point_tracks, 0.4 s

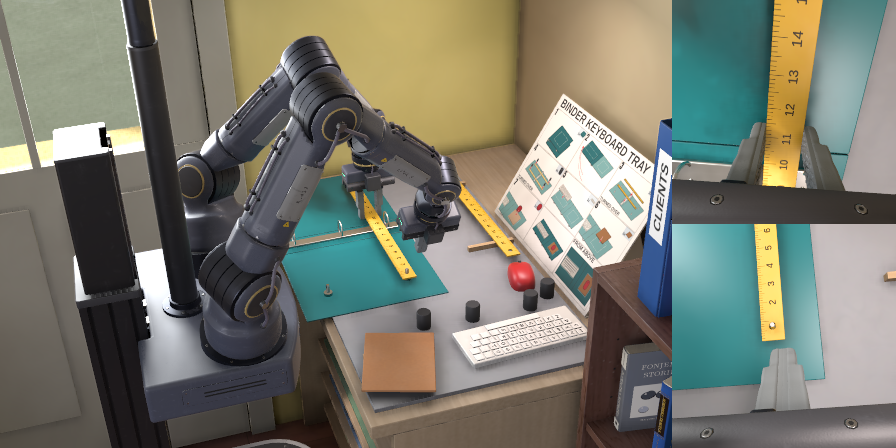R 169 42 1859, -7 54 84, 96 -18 20, 0. L 78 -29 2157, 6 86 51, 96 -19 20, 29. Base. Camera 1111, -6 -86 -51
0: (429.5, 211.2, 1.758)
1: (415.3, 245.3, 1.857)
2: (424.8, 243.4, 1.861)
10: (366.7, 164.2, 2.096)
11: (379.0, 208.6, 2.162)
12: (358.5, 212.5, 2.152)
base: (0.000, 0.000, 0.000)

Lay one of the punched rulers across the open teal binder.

10: (366.7, 166.4, 2.099)
11: (377.7, 211.0, 2.165)
12: (359.7, 214.4, 2.156)
